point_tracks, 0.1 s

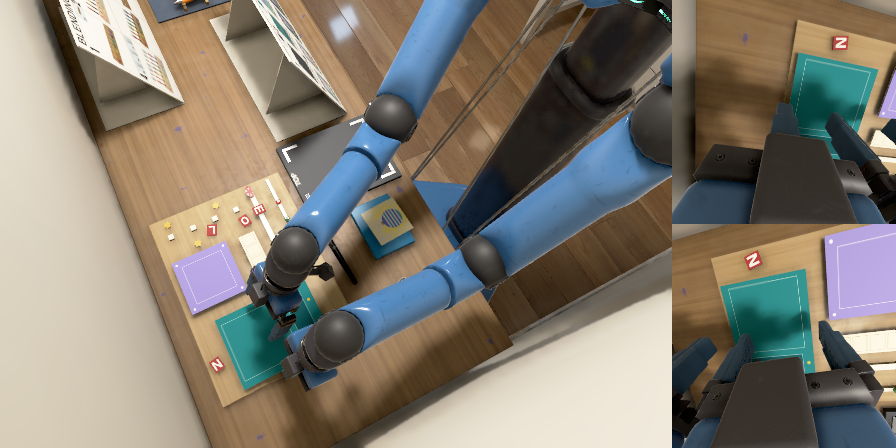R -138 169 954, -32 57 76, -49 -79 38, 94. L -81 272 914, -38 47 80, -45 -85 28, 0. Base. Camera 1022, 6 -39 -92
0: (278.5, 280.7, 0.863)
1: (276.8, 336.0, 0.932)
2: (251.4, 285.8, 0.975)
10: (313.9, 352.9, 0.819)
11: (289.0, 364.5, 0.917)
12: (293.5, 374.5, 0.912)
base: (0.000, 0.000, 0.000)

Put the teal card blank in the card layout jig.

0: (279.3, 285.4, 0.884)
1: (277.8, 338.8, 0.954)
2: (252.3, 289.6, 0.997)
10: (313.6, 355.8, 0.844)
11: (289.4, 366.7, 0.942)
12: (293.9, 376.6, 0.936)
